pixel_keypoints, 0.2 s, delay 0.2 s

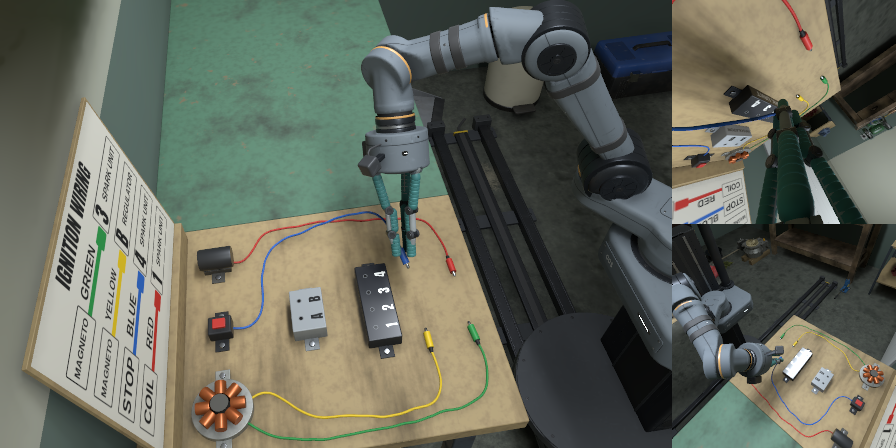R 116 40 969, 10 96 27, 99 -13 9, 14. Base. Camera 870, -5 -63 -78

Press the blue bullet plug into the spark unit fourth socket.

R559432472551535489566530495 B500500500
